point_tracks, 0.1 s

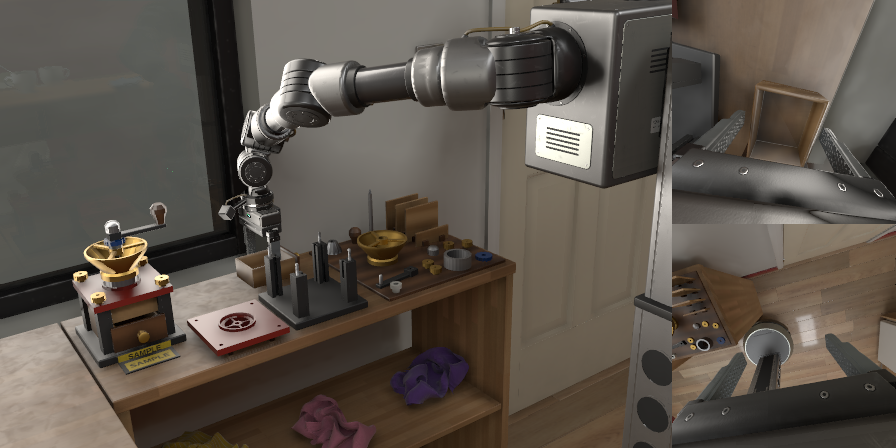R 546 -351 1756, 5 94 35, 85 -22 47, 110. L -159 76 1644, 5 94 35, -54 -27 80, 104. Base. Camera 674, -5 -94 -35
0: (571.1, 20.4, 1.714)
1: (548.2, 76.8, 1.725)
2: (587.5, 69.7, 1.787)
10: (257.4, 206.2, 1.602)
11: (249.7, 249.5, 1.693)
12: (275.8, 266.7, 1.594)
base: (0.000, 0.000, 0.000)

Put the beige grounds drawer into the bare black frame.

0: (571.2, 20.4, 1.715)
1: (548.3, 76.8, 1.725)
2: (587.6, 69.7, 1.787)
10: (257.6, 207.6, 1.603)
11: (249.8, 250.8, 1.694)
12: (275.9, 268.1, 1.595)
